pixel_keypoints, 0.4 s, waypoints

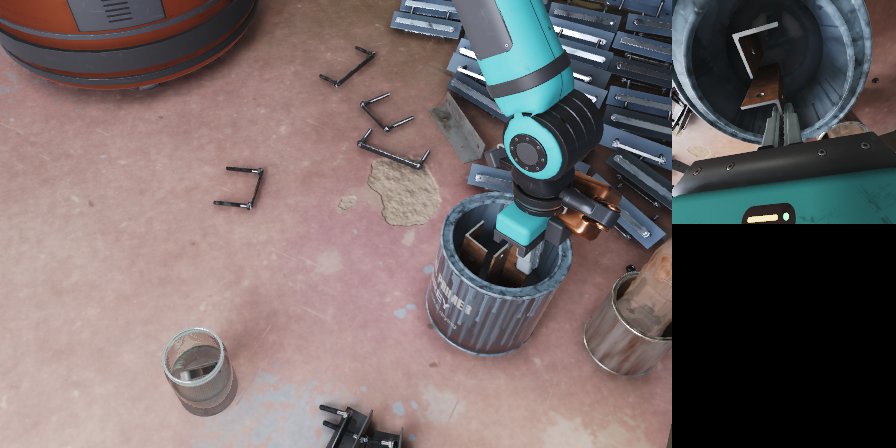R 266 52 827, 11 68 72, 74 -54 39, 3. Camera 872, 0 -59 -80

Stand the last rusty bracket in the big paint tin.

R696480528679576524692560526
